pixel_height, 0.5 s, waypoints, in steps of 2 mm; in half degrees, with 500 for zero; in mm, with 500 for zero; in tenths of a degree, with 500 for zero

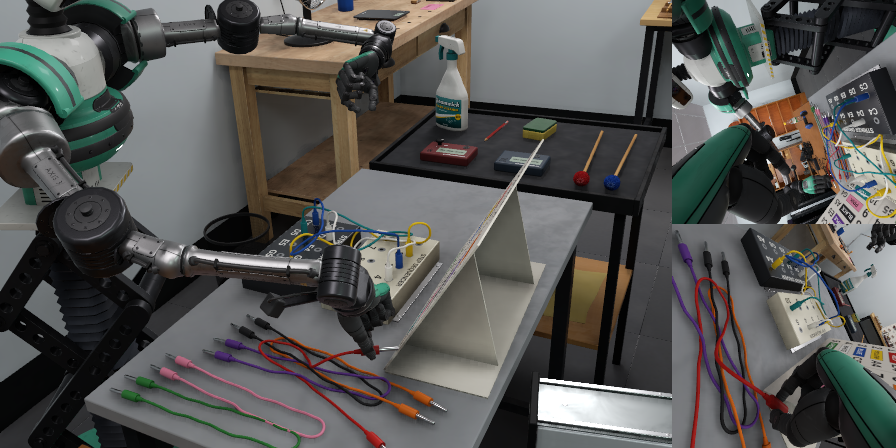R 5 661 869, 25 97 1, -1 0 100, 2, tips 15 35 124, 16 59 125, 7 44 64, -10 42 58, -21 41 53. L 26 476 1451, 24 43 -87, 96 1 27, 8, tips 15 -30 124, 15 -63 125, 6 -43 74, -10 -40 66, -22 -39 59. Base. Camera 1550, -3 46 89, 100 7 0

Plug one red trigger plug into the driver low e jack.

R353327440501433500498t501507498i500494498m500500500r500500500l500500500 L363106537500500500501t500500500i500500501m500500500r500500499l501499499 B500500500
